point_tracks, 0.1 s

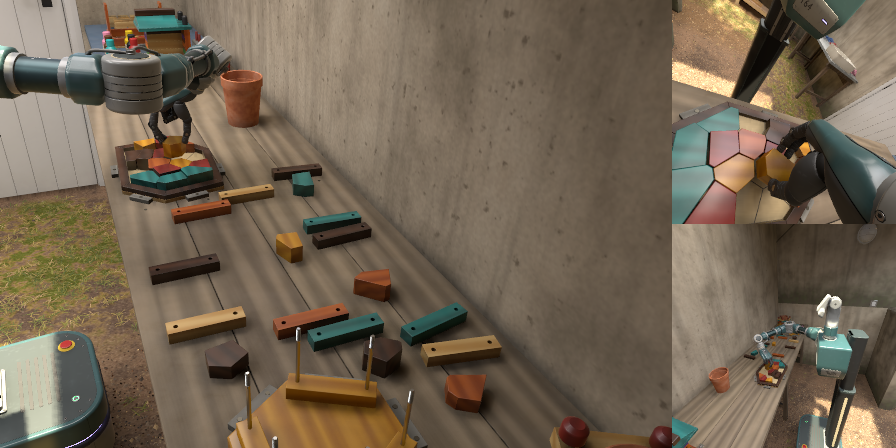R -396 -208 1331, -5 85 53, -100 -6 0, 37, tips 15 17 124, 24 70 125, 6 69 125, -10 43 56, -22 41 51. Base. Camera 625, 5 -85 -52
0: (165.8, 88.2, 1.268)
1: (183.2, 137.5, 1.331)
2: (159.5, 136.1, 1.331)
3: (0.015, 0.017, 0.124)
4: (0.024, 0.070, 0.125)
5: (0.006, 0.069, 0.125)
6: (-0.010, 0.043, 0.056)
7: (-0.022, 0.041, 0.051)
base: (0.000, 0.000, 0.000)

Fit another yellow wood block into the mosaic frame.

0: (165.7, 90.2, 1.270)
1: (180.1, 139.1, 1.333)
2: (162.4, 138.1, 1.333)
3: (0.016, 0.028, 0.123)
4: (0.023, 0.065, 0.124)
5: (0.006, 0.065, 0.124)
7: (-0.021, 0.041, 0.052)
